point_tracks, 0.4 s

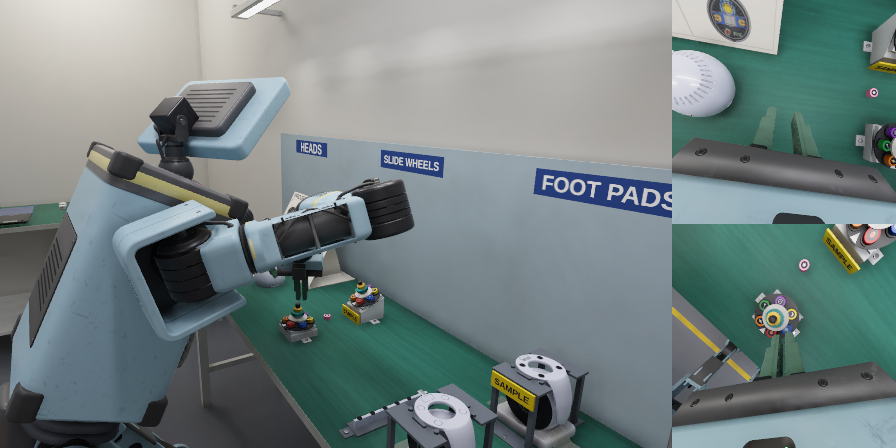R -89 184 1121, 0 88 48, 100 2 -2, 6. L -199 153 1374, 44 79 42, 43 22 -88, 23. Base. Camera 578, 1 -97 -24
0: (299.0, 254.7, 1.064)
1: (295.7, 293.5, 1.121)
2: (305.6, 293.7, 1.121)
10: (252.7, 241.9, 1.324)
11: (274.5, 273.2, 1.356)
12: (270.4, 268.9, 1.393)
base: (0.000, 0.000, 0.000)

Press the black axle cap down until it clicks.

0: (310.7, 269.4, 0.992)
1: (291.4, 305.6, 1.057)
2: (323.6, 302.8, 1.074)
10: (252.7, 242.0, 1.324)
11: (274.5, 273.3, 1.355)
12: (270.4, 269.0, 1.393)
